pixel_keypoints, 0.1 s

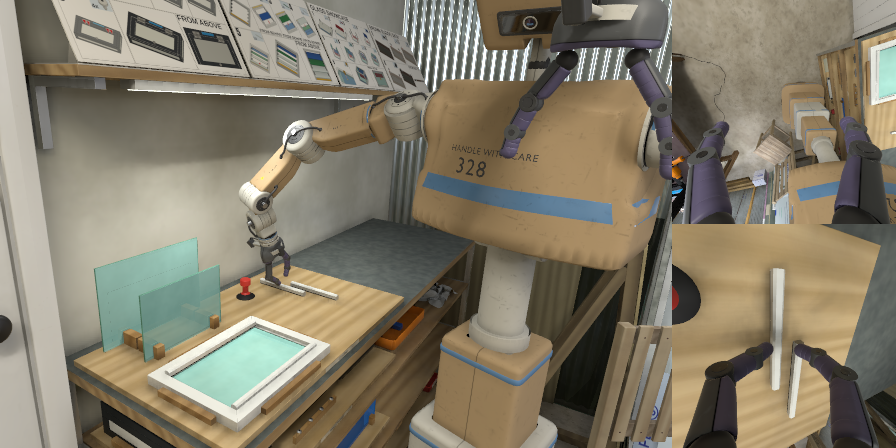R -170 166 1382, 17 79 59, 49 -59 65, 24, tips 0 -21 146, 0 20 146. L 245 -70 439, -4 96 28, -70 -23 68, 126, tips 0 75 146, 0 -74 147. Base. Camera 607, 4 -96 -28

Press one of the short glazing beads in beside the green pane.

R435534500440585498450569503t500500501i500499500 L768199500673382500831408500 B500500500
